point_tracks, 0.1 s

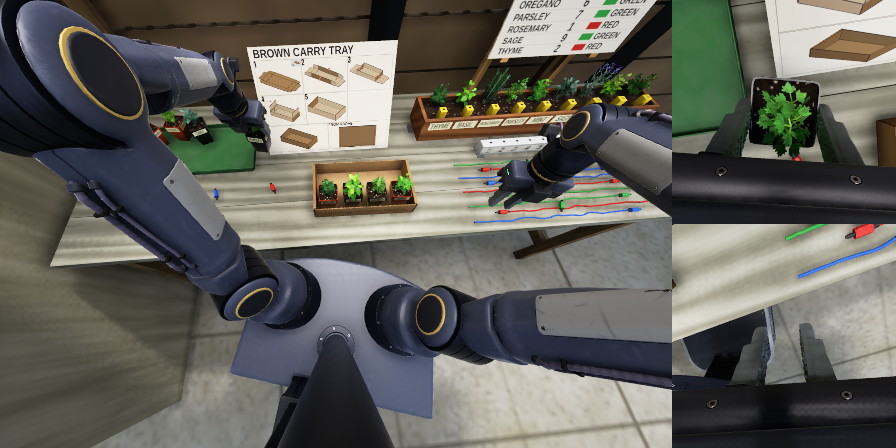R 401 -53 543, 0 40 92, 98 17 -7, 26. L -230 -270 648, 5 5 100, 99 14 -6, 54. Base. Camera 642, 0 -39 -92
0: (542.5, 171.1, 0.433)
1: (490.5, 199.6, 0.545)
2: (510.4, 202.8, 0.542)
10: (234.8, 105.8, 0.529)
11: (268.0, 131.1, 0.646)
12: (243.2, 128.1, 0.651)
base: (0.000, 0.000, 0.000)

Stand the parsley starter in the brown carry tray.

0: (542.7, 171.2, 0.433)
1: (490.6, 199.7, 0.545)
2: (510.4, 202.8, 0.542)
10: (256.9, 110.1, 0.524)
11: (284.2, 134.3, 0.642)
12: (262.4, 132.1, 0.645)
